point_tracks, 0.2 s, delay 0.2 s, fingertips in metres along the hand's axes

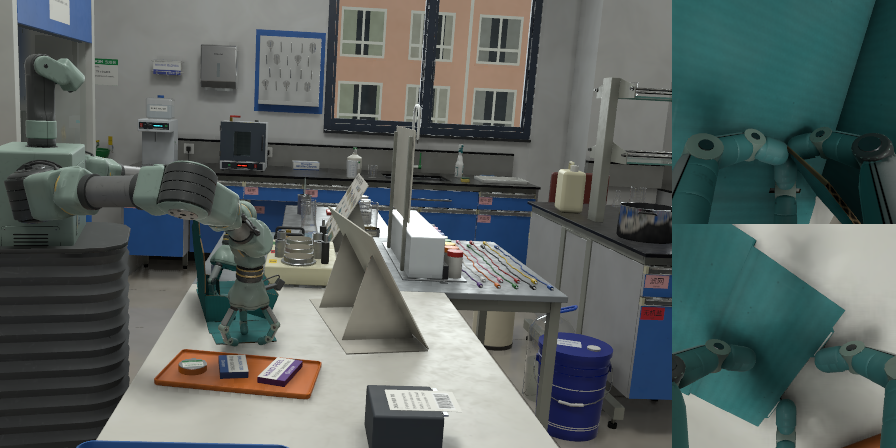R -202 262 1535, -8 96 28, 27 29 -92, 53, tips 0 -34 135, 29 19 135, -29 19 135. L -318 206 1834, -22 96 -20, -37 -27 -89, 0, tips 0 12 134, 6 -2 130, -6 -2 130. Base. Camera 1389, 5 -98 -17
0: (247.9, 289.7, 1.501)
1: (243.2, 331.9, 1.569)
2: (248.1, 346.4, 1.502)
3 thumb: (0.000, -0.034, 0.135)
4 index: (0.029, 0.019, 0.135)
5 middle: (-0.029, 0.019, 0.135)
10: (228.3, 256.3, 1.858)
11: (215.2, 298.5, 1.825)
12: (219.2, 299.8, 1.843)
13 thumb: (0.000, 0.012, 0.134)
14 index: (0.006, -0.002, 0.130)
15 middle: (-0.006, -0.002, 0.130)
base: (0.000, 0.000, 0.000)

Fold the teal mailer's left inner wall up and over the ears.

0: (248.3, 286.8, 1.503)
1: (243.4, 328.9, 1.570)
2: (248.3, 343.4, 1.504)
4 index: (0.031, 0.013, 0.135)
5 middle: (-0.032, 0.014, 0.136)
10: (227.4, 262.1, 1.860)
11: (213.0, 303.9, 1.823)
12: (217.9, 305.7, 1.845)
13 thumb: (0.000, -0.005, 0.120)
14 index: (-0.012, 0.007, 0.114)
15 middle: (0.011, 0.006, 0.114)
